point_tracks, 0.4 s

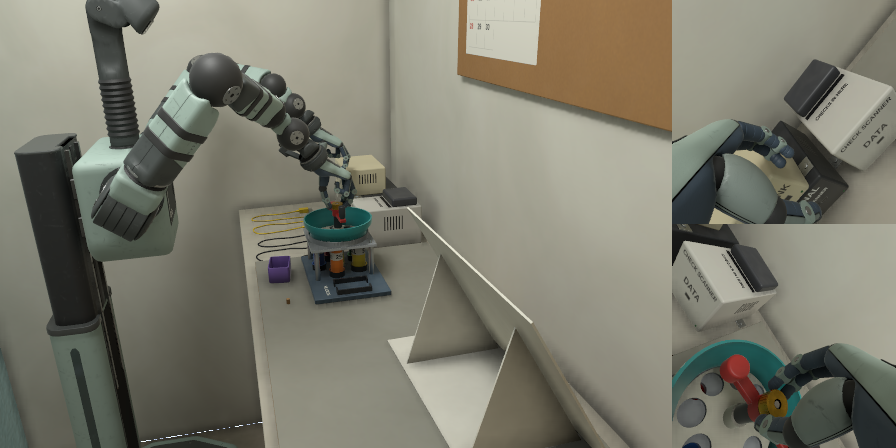R 1 -48 1371, 5 94 35, 93 -17 34, 23, tips 12 21 104, 21 56 105, 5 58 105, -8 36 47. L -9 -155 1638, 5 94 35, -98 11 -14, 45, tips 12 -10 105, 20 -68 105, 6 -68 105, -9 -34 55. Base. Camera 620, -5 -94 -35
0: (333.0, 151.6, 1.330)
1: (327.0, 203.7, 1.364)
2: (344.2, 200.7, 1.379)
3: (0.012, 0.021, 0.104)
4: (0.021, 0.056, 0.105)
5: (0.005, 0.058, 0.105)
6: (-0.008, 0.036, 0.047)
10: (329.3, 124.1, 1.596)
11: (320.1, 168.2, 1.634)
12: (343.2, 166.0, 1.643)
13: (0.012, -0.010, 0.105)
14: (0.020, -0.068, 0.105)
15: (0.006, -0.068, 0.105)
16: (-0.009, -0.034, 0.055)
base: (0.000, 0.000, 0.000)

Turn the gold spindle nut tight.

0: (333.7, 152.1, 1.330)
1: (327.5, 205.0, 1.358)
2: (344.8, 200.4, 1.384)
3: (0.012, 0.018, 0.104)
4: (0.021, 0.059, 0.105)
5: (0.005, 0.060, 0.105)
6: (-0.008, 0.035, 0.048)
10: (329.4, 124.1, 1.596)
11: (320.2, 168.3, 1.633)
12: (343.3, 166.0, 1.642)
13: (0.012, -0.011, 0.105)
